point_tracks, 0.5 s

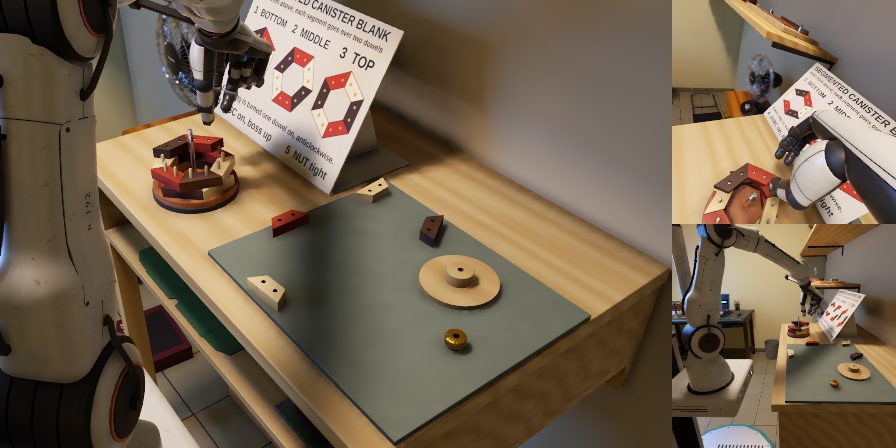R -206 -199 1186, -18 77 61, 23 -57 79, 31, tips 21 40 176, 34 92 178, 9 92 177, -15 61 80, -31 59 73. Base. Camera 661, 2 -82 -57
0: (219.0, 39.7, 1.113)
1: (207.8, 112.2, 1.166)
2: (218.7, 99.2, 1.206)
3: (0.021, 0.040, 0.176)
4: (0.034, 0.092, 0.178)
5: (0.009, 0.092, 0.177)
6: (-0.015, 0.061, 0.080)
7: (-0.031, 0.059, 0.073)
base: (0.000, 0.000, 0.000)

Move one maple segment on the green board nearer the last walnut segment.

0: (254.5, 36.5, 1.088)
1: (234.2, 111.3, 1.139)
2: (263.8, 94.5, 1.192)
3: (0.021, 0.027, 0.177)
4: (0.034, 0.106, 0.179)
5: (0.009, 0.106, 0.178)
6: (-0.014, 0.057, 0.094)
7: (-0.030, 0.056, 0.084)
